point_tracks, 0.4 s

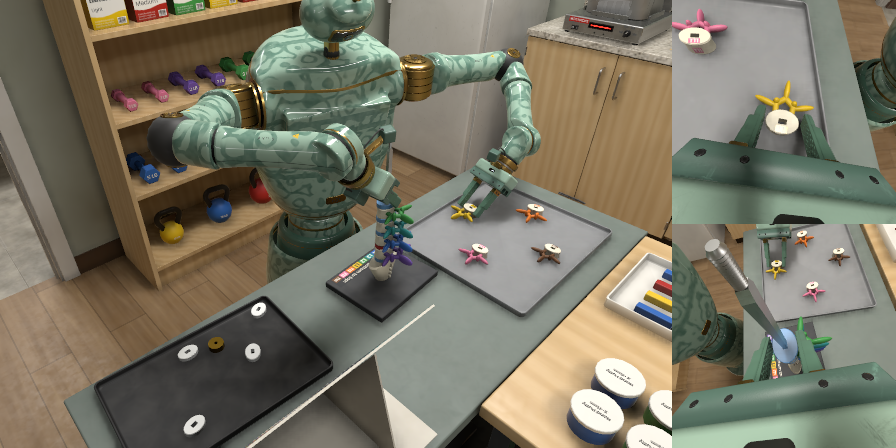R 99 -53 981, 48 30 82, 72 39 -57, 33. L 352 -44 1307, -58 80 16, -48 -50 72, 50. Base. Camera 1503, -1 -81 -58
0: (358.3, 172.6, 0.883)
1: (375.3, 191.5, 0.996)
2: (396.2, 201.1, 0.966)
10: (498.3, 168.7, 1.288)
11: (460.4, 199.8, 1.332)
12: (478.4, 212.4, 1.282)
base: (0.000, 0.000, 0.000)

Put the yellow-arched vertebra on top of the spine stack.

0: (358.5, 174.3, 0.885)
1: (377.3, 194.0, 0.995)
2: (394.3, 201.9, 0.971)
10: (498.4, 169.0, 1.288)
11: (462.3, 201.3, 1.327)
12: (476.5, 211.3, 1.287)
